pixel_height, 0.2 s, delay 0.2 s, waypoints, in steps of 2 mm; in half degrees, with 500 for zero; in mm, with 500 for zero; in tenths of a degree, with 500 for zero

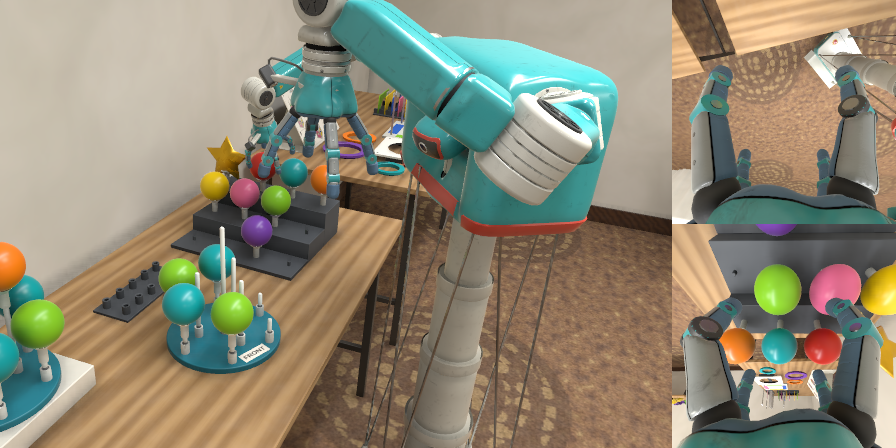R -141 582 1622, 15 93 34, -41 -26 88, 112, tips 0 -63 123, 63 0 123, 0 63 123, -62 0 123. L -1 279 749, 0 100 0, -25 0 97, 126, tips 0 73 123, 73 0 123, 0 -73 123, -73 0 123. Base. Camera 1602, 3 43 90, 100 -7 0

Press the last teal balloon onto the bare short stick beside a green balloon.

R287155499500500500501t500499500i501500500m500500500r500500500 L318167662500500500500 B502500500
